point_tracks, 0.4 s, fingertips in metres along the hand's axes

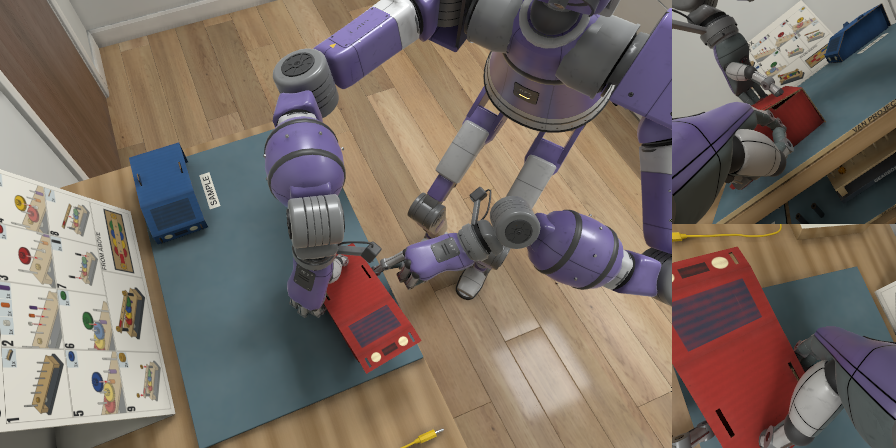R -8 103 851, 29 4 96, -47 88 10, 69, tips 14 4 124, 21 88 125, 4 88 126, -13 88 122. L 123 98 901, -34 55 77, 89 -7 45, 0, tips 33 -78 95, 29 -109 121, 5 -40 64, -10 -37 59. Base. Camera 1671, -2 -48 -88
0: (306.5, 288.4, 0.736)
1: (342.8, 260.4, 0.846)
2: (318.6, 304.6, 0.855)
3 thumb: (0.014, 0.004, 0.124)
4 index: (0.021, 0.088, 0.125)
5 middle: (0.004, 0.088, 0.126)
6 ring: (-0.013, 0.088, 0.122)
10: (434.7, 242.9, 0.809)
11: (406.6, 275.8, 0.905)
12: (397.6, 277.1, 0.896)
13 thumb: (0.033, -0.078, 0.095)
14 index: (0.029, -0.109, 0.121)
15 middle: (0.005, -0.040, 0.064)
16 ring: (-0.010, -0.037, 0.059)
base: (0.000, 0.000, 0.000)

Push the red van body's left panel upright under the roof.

0: (306.7, 288.3, 0.739)
1: (341.1, 264.5, 0.850)
2: (320.8, 301.0, 0.858)
3 thumb: (0.016, 0.010, 0.124)
4 index: (0.022, 0.085, 0.126)
10: (432.7, 243.9, 0.807)
11: (404.8, 276.8, 0.903)
12: (395.8, 278.2, 0.894)
13 thumb: (0.032, -0.078, 0.095)
14 index: (0.029, -0.114, 0.120)
15 middle: (0.005, -0.039, 0.065)
